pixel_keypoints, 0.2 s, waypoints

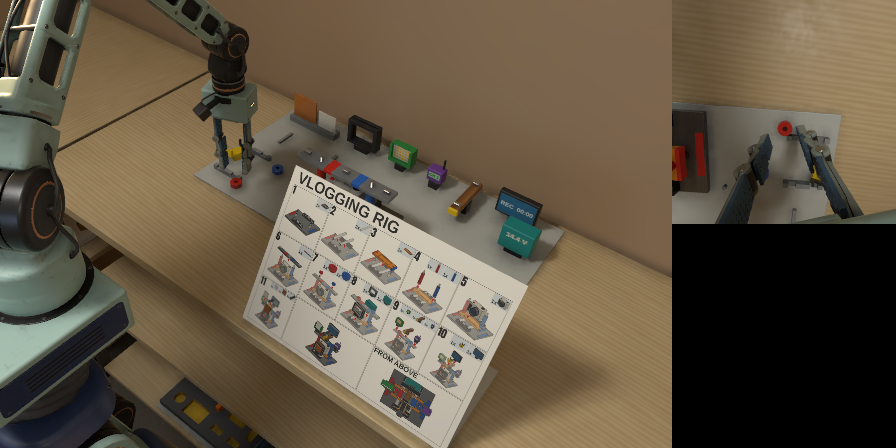R -217 -136 1341, -5 73 68, -95 -24 19, 41. Base. Camera 912, 5 -73 -69

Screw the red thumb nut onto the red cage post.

R395347513412420512386412512 B500500500
